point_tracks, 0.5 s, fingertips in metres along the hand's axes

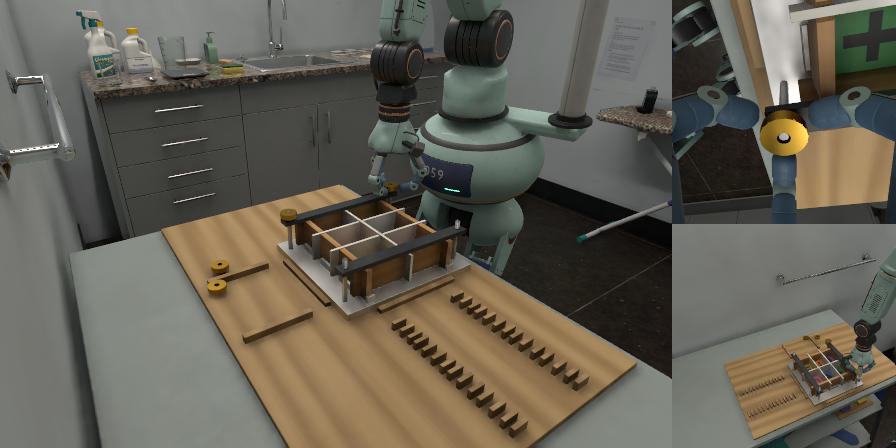R 112 -68 901, 1 89 46, -99 -5 12, 36, tips 0 -26 133, 23 13 132, -22 13 133. Base. Camera 446, -1 -89 -46
0: (392.2, 132.8, 0.846)
1: (402.9, 190.5, 0.898)
2: (375.4, 189.2, 0.905)
3 thumb: (0.000, -0.026, 0.133)
4 index: (0.023, 0.013, 0.132)
5 middle: (-0.022, 0.013, 0.133)
base: (0.000, 0.000, 0.000)

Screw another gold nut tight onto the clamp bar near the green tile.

0: (392.3, 132.8, 0.846)
1: (395.4, 185.4, 0.922)
2: (382.4, 194.6, 0.880)
3 thumb: (0.000, -0.026, 0.132)
5 middle: (-0.023, 0.013, 0.133)
